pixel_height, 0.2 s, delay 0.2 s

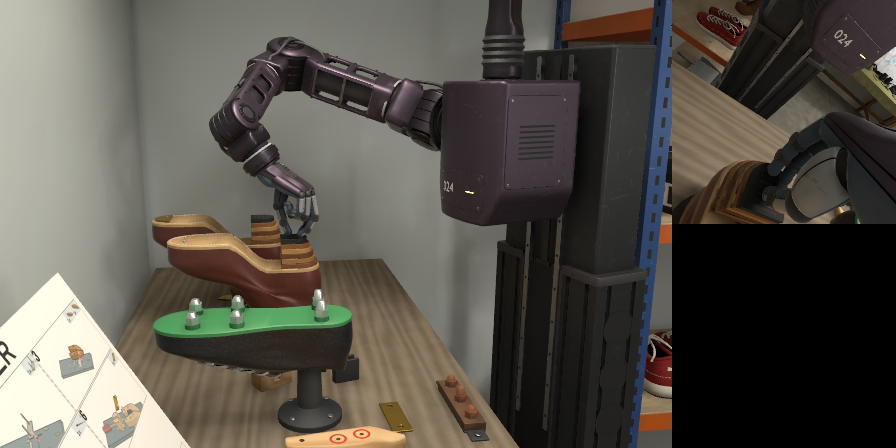R -70 245 1045, -1 100 0, 99 1 -10, 9, tips 13 27 104, 20 48 104, 5 49 104, -8 34 56, -18 33 50. Base. Camera 456, 0 22 98, 100 1 0

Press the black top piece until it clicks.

R293229211501500499499t500505499i500502500m501500500r500500500l501500500 B500500500
